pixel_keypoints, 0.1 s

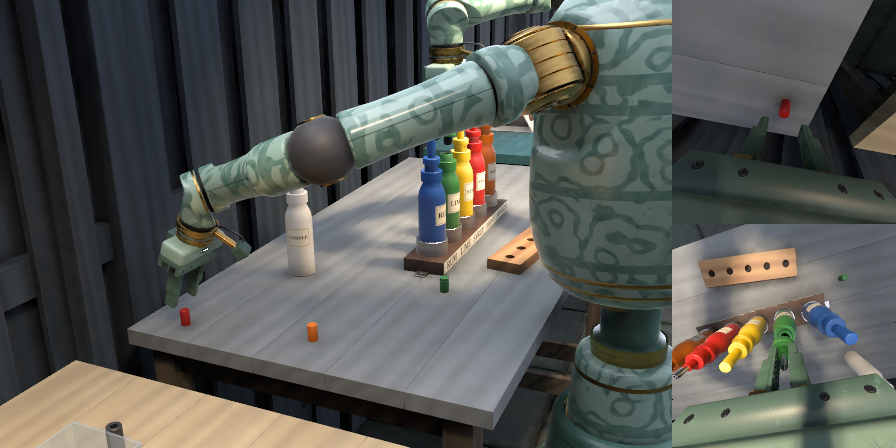R 224 -203 1546, 6 95 32, -49 30 -82, 13. L -267 121 1334, -27 83 49, -50 31 -81, 42. Base. Camera 593, -5 -95 -32

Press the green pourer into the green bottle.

R609259500611348497607351503 L359521501334616502357595502 B500500500
